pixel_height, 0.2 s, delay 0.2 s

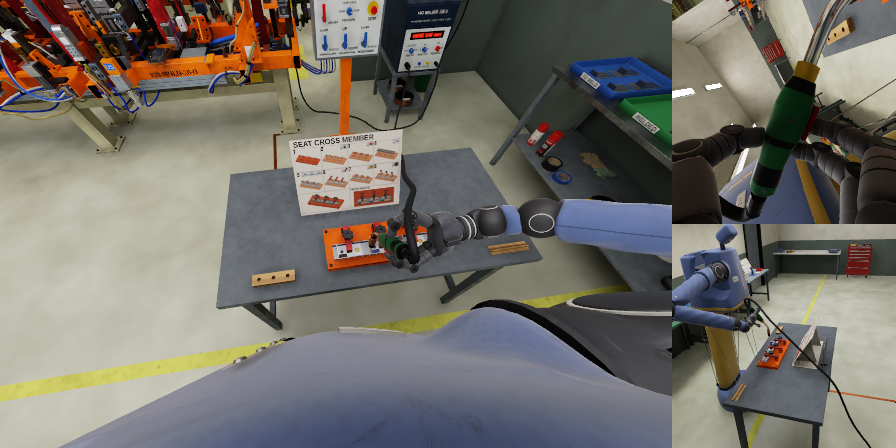R 124 525 261, -97 7 -23, 18 84 -51, 37, tips 0 -32 158, 15 37 164, -15 17 159. Base. Head -8 58. Camera 844, 0 85 53, 100 1 0

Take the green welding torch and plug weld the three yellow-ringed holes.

R373236318503490495485t500513495i500486493m500487496 B500500500
